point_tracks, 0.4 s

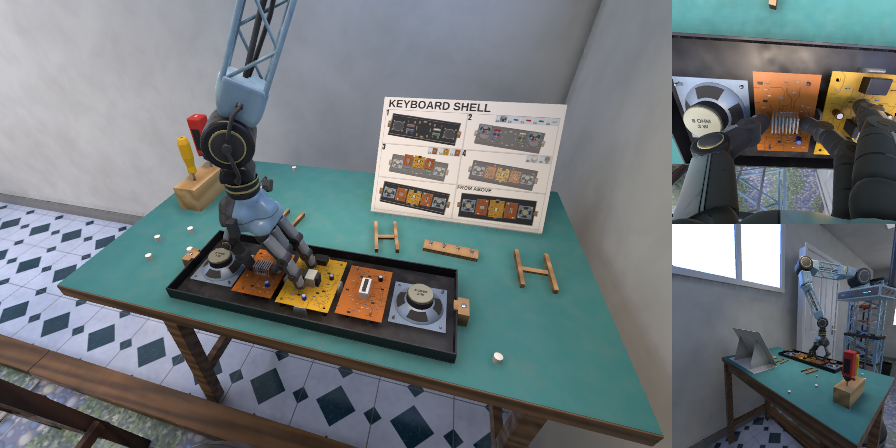R -155 82 698, 5 80 60, 96 13 -25, 39, tips 0 -31 176, 30 98 175, 0 31 178, -30 95 176. Base. Camera 523, -4 -80 -60
0: (249.5, 215.7, 0.626)
1: (248.6, 259.8, 0.705)
2: (274.1, 264.3, 0.690)
3: (0.000, -0.031, 0.176)
4: (0.030, 0.098, 0.175)
5: (0.000, 0.031, 0.178)
6: (-0.030, 0.095, 0.176)
base: (0.000, 0.000, 0.000)

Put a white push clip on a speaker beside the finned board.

0: (240.3, 198.8, 0.609)
1: (241.8, 246.2, 0.688)
2: (264.9, 249.9, 0.675)
3: (0.000, -0.027, 0.176)
4: (0.030, 0.125, 0.157)
5: (0.000, 0.027, 0.178)
6: (-0.030, 0.125, 0.157)
